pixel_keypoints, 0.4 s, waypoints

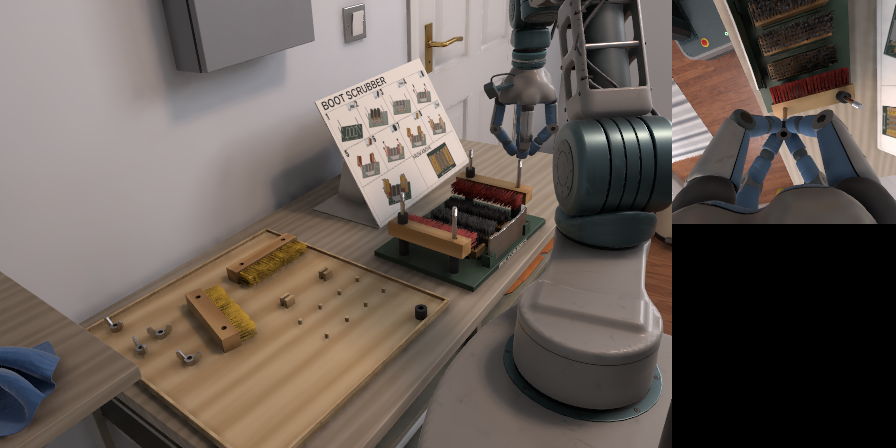R 368 -151 1095, 9 88 47, 20 -47 86, 13, tips 0 -17 157, 17 0 157, 0 15 157, -16 0 156. Base. Camera 584, -8 -88 -47

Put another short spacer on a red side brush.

R688301503682392510682386499t500511495i483500491m500481490r515500492
